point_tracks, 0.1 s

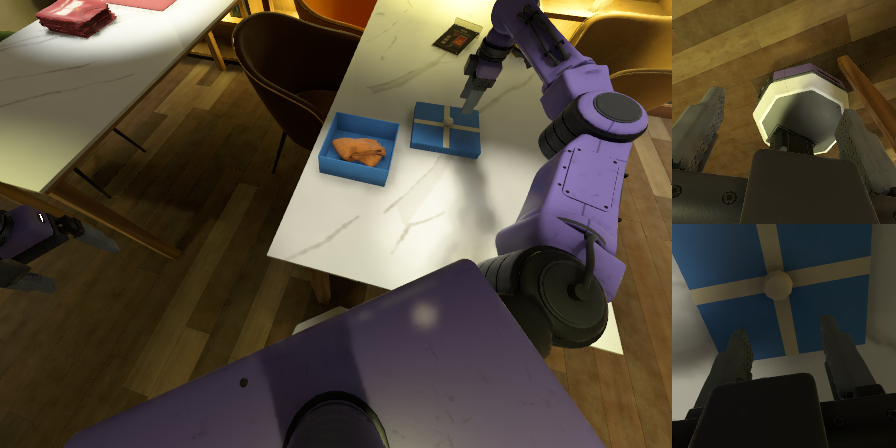R 377 -352 687, 0 45 89, 22 -87 44, 58. L -448 69 415, 0 45 89, 74 -60 30, 94. Base. Head -23 63. Camera 1314, 0 -45 -89
0: (490.0, 55.6, 0.580)
1: (466.3, 109.4, 0.670)
2: (465.8, 92.1, 0.704)
10: (-12.3, 234.7, 0.308)
11: (111.0, 242.5, 0.432)
12: (40.8, 285.3, 0.397)
base: (0.000, 0.000, 0.000)
head: (-0.401, 1.100)

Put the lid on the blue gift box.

0: (474.0, 71.5, 0.618)
1: (453.3, 120.2, 0.708)
2: (453.4, 103.9, 0.741)
10: (-12.1, 234.5, 0.308)
11: (111.1, 242.3, 0.432)
12: (41.0, 285.1, 0.398)
